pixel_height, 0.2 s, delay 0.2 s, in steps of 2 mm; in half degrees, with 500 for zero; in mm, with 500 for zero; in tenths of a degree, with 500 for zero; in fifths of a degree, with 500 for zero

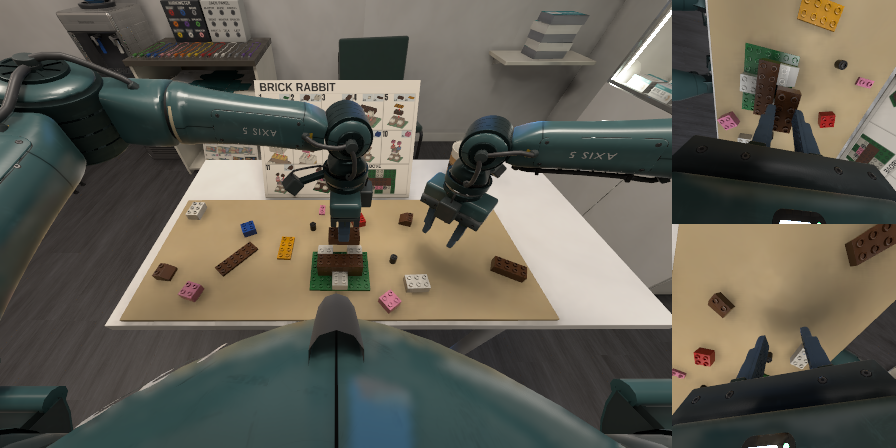R 217 394 315, 0 100 0, 71 0 -70, 46. L 16 370 308, 1 100 1, 1 -1 100, 25. Base. Head 0 49. Camera 1215, 0 75 66, 100 0 0

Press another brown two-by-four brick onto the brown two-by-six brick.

R439233410 L339247414499499501475 E500500
